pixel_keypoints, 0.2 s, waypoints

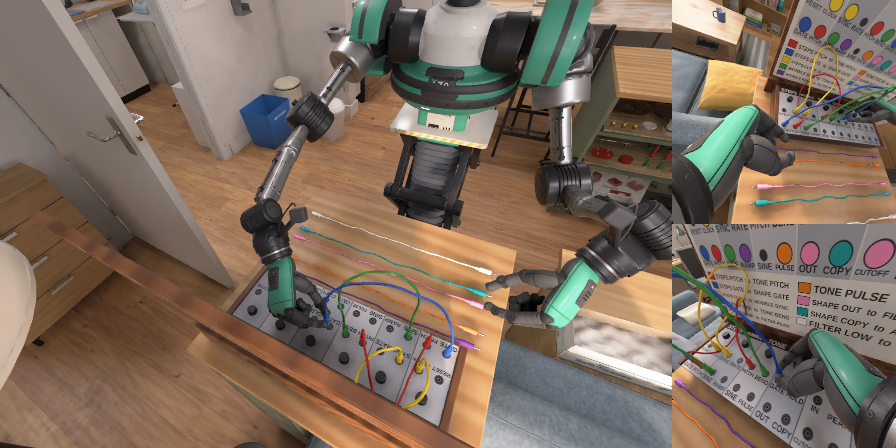R -24 175 571, 70 60 40, -29 74 -61, 0, tips 13 35 124, 16 56 125, 7 44 66, -10 42 59, -21 41 53. L 261 121 505, -66 12 74, 22 -91 35, 7, tips 15 -31 124, 15 -63 126, 6 -43 74, -10 -40 66, -22 -39 59. Base. Camera 635, -8 -67 -73

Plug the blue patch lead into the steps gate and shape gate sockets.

R439589504489632505485646505t502506498i501494498m500500500r500500500l500500500 L747615500656593502655621498t500500500i499501500m500500500r500500500l500500500 B500500500
